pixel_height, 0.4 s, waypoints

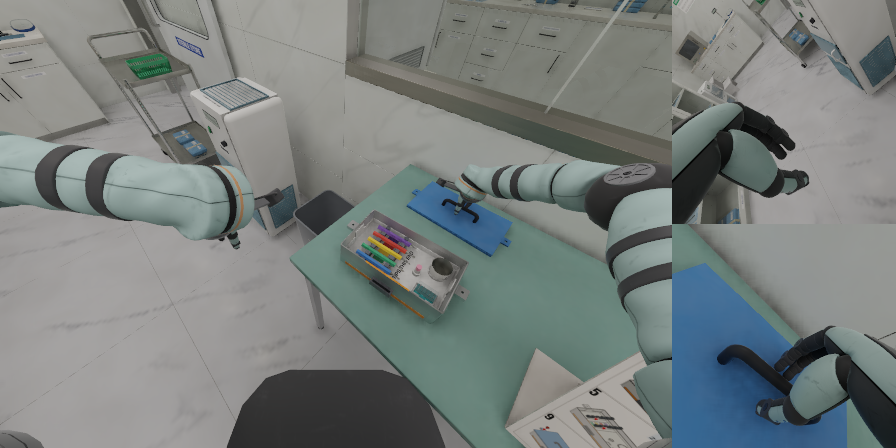R 411 547 501, 0 100 0, 76 0 65, 33, tips 13 16 105, 18 62 106, 3 62 105. L -204 354 245, 0 100 0, 76 0 -65, 24, tips 12 -21 105, 18 -57 105, 4 -57 105. Base. Head 0 44. Camera 580, 0 78 62, 100 0 0

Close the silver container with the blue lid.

R459208031500500500492t500505500i500495500m500496500 L229238226500500500499t500500500i500500500m500500500 B500500500
